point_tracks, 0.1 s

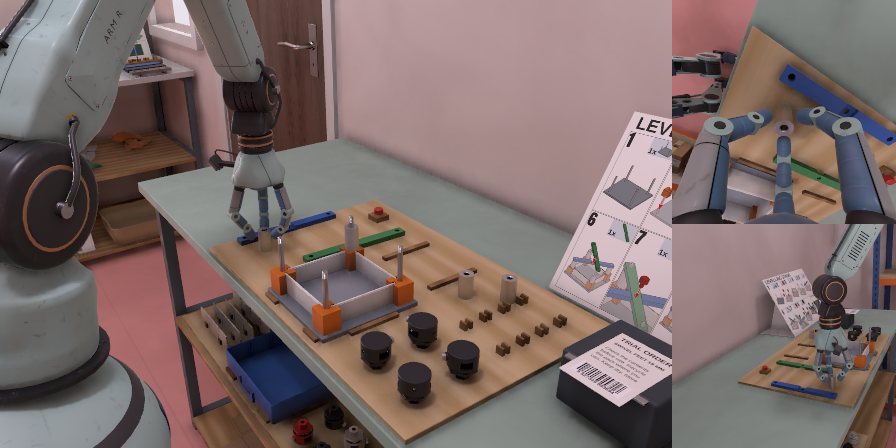R -130 8 1091, 3 91 42, 83 -26 49, 33, tips 0 -24 146, 21 12 147, -22 12 147. Base. Camera 517, -3 -91 -42
0: (256.9, 164.4, 1.041)
1: (249.2, 231.5, 1.078)
2: (275.6, 223.9, 1.104)
3: (0.000, -0.024, 0.146)
4: (0.021, 0.012, 0.147)
5: (-0.022, 0.012, 0.147)
base: (0.000, 0.000, 0.000)

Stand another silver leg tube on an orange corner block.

0: (257.1, 166.9, 1.043)
1: (251.4, 233.2, 1.082)
2: (273.8, 226.6, 1.104)
3: (0.000, -0.019, 0.146)
4: (0.017, 0.010, 0.147)
5: (-0.018, 0.010, 0.147)
